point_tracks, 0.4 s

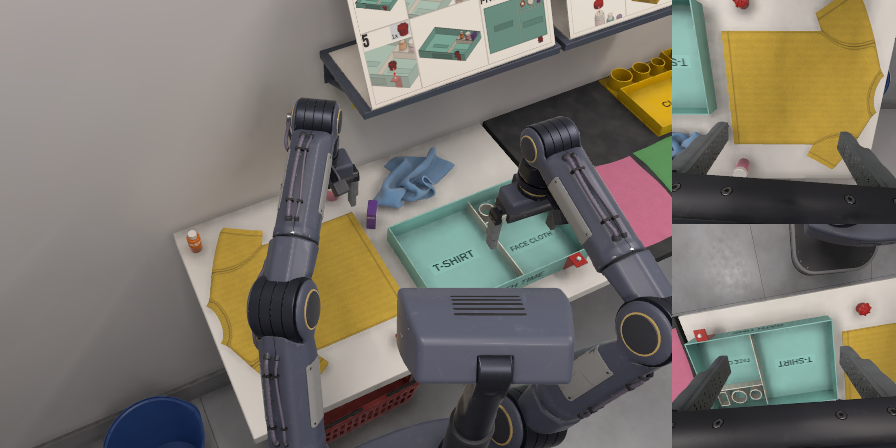R 332 13 1219, 2 62 78, -94 28 -20, 110. L -27 -31 1282, 2 62 79, -94 28 -20, 110. Base. Camera 1274, -2 -62 -79
0: (534.9, 186.0, 1.125)
1: (552.8, 220.2, 1.232)
2: (488.4, 240.9, 1.206)
10: (318.2, 162.7, 1.188)
11: (288.0, 216.3, 1.270)
12: (353.1, 197.1, 1.295)
base: (0.000, 0.000, 0.000)

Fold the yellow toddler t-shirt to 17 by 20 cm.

0: (534.8, 186.3, 1.123)
1: (552.8, 220.4, 1.230)
2: (488.3, 241.2, 1.205)
10: (317.9, 162.8, 1.187)
11: (287.7, 216.4, 1.268)
12: (352.9, 197.2, 1.294)
base: (0.052, -0.030, 0.087)
